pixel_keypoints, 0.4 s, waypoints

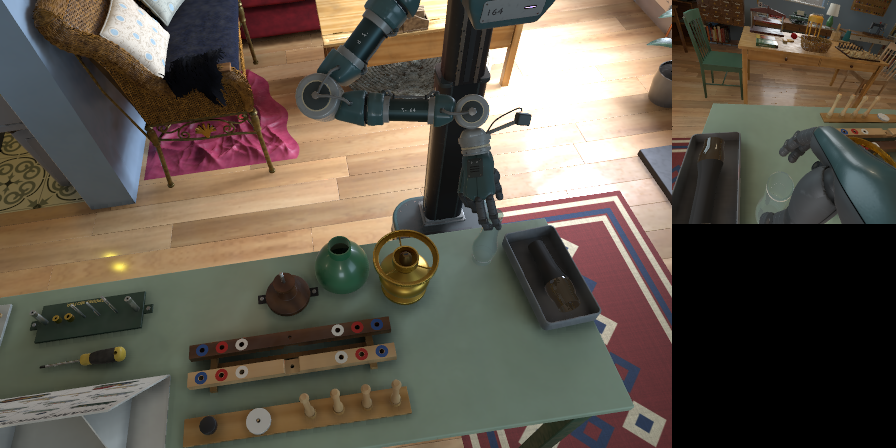R 351 -31 1070, 48 62 62, -33 78 -53, 70, tips 15 4 125, 24 89 126, 6 89 125, -10 40 66, -21 39 60. Base. Camera 1067, -8 -59 -81

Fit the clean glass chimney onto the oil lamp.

R640433519658467516653508520t500504500i500496500m500495500r500500500l500500500 B500500500
